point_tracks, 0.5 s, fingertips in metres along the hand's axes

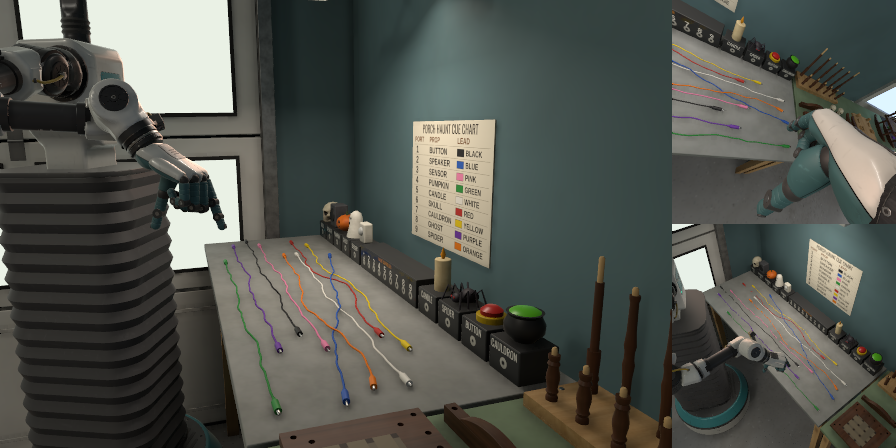R -250 -2 866, 2 98 19, 99 1 -14, 72, tips 15 -12 123, 15 106 124, 6 43 74, -10 40 67, -21 38 61. Base. Camera 419, -2 -98 -19
0: (182.4, 150.7, 0.843)
1: (162.1, 221.8, 0.872)
2: (213.5, 222.3, 0.859)
3 thumb: (0.015, -0.012, 0.123)
4 index: (0.015, 0.106, 0.124)
5 middle: (0.006, 0.043, 0.074)
6 ring: (-0.010, 0.040, 0.067)
7 little: (-0.021, 0.038, 0.061)
base: (0.000, 0.000, 0.000)

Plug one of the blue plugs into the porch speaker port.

0: (186.3, 184.5, 0.855)
1: (165.4, 253.3, 0.884)
2: (216.0, 254.8, 0.871)
4 index: (0.016, 0.106, 0.124)
6 ring: (-0.010, 0.040, 0.066)
7 little: (-0.021, 0.039, 0.059)
